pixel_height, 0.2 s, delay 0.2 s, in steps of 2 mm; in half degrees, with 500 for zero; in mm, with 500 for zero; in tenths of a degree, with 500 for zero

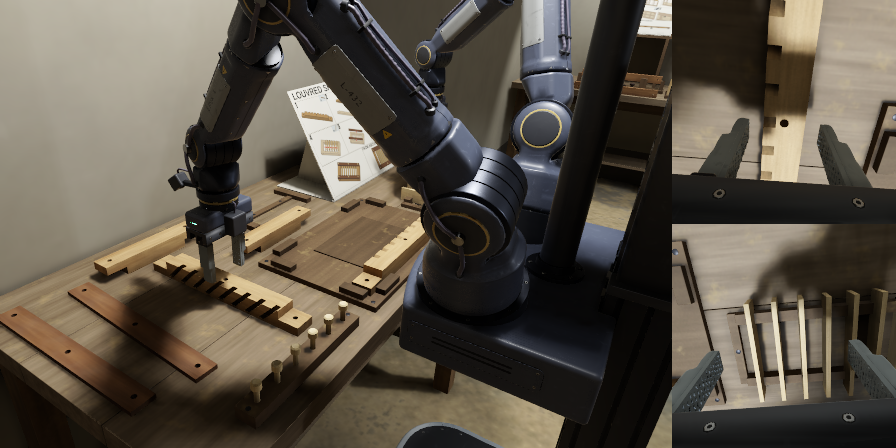R 235 374 1221, 0 100 0, 55 0 84, 110. L -185 457 745, 0 100 0, 55 0 84, 60. Base. Camera 1338, 1 44 90, 100 -2 0

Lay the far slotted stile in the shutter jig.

R423145482 L225283423500500500500 B500500500
